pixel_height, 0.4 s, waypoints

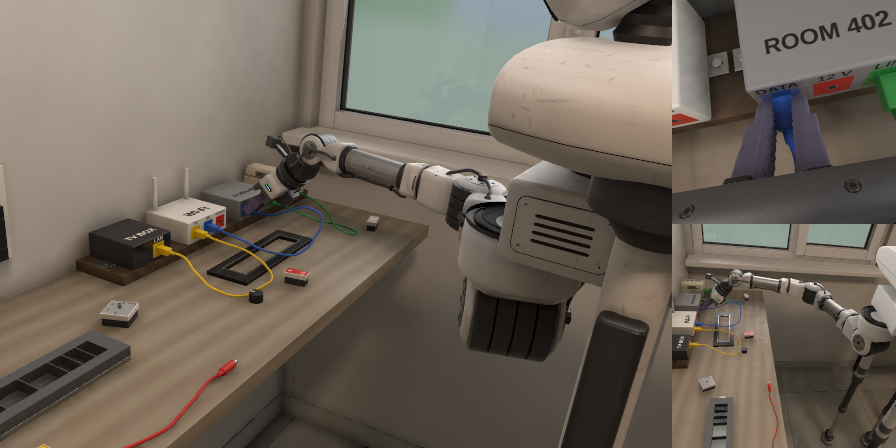R -147 467 1314, -62 71 32, 46 0 89, 14. Base. Camera 519, 3 35 94, 100 -8 0

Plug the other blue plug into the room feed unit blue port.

R252207052500500500514 B500500500
